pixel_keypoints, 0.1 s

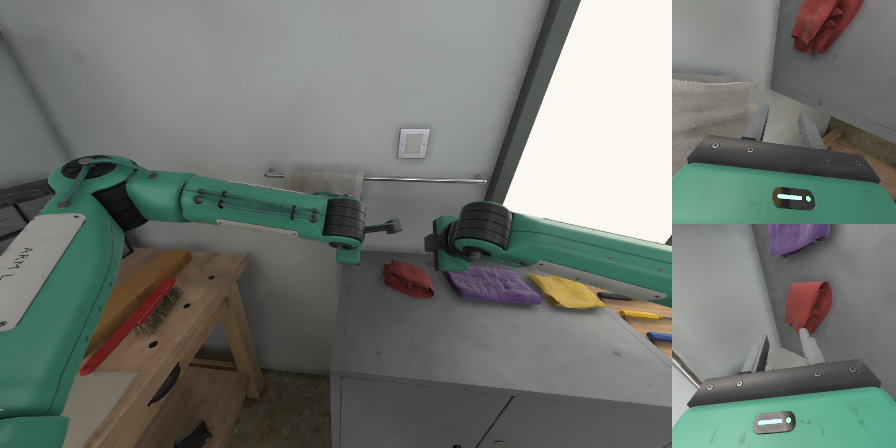R 238 71 560, 2 30 95, -8 95 -30, 46. L 45 59 578, 15 29 94, -9 96 -28, 44. Base. Head 10 28. Camera 1398, 0 -88 -47

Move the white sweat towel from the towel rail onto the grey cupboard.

R599502500580504500580541500 L496493499501535498504495502 B500500500
